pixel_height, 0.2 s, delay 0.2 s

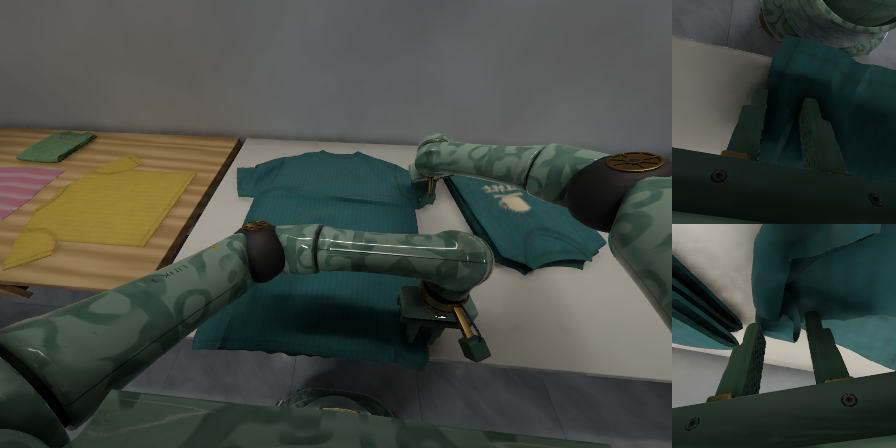R 290 461 543, 33 78 53, -94 35 8, 33. L 163 473 100, -2 97 -26, -100 0 8, 27. Base. Camera 489, 0 78 62, 100 0 0

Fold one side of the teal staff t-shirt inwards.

R428179025501499509500 L418335014500500500501 B500500500
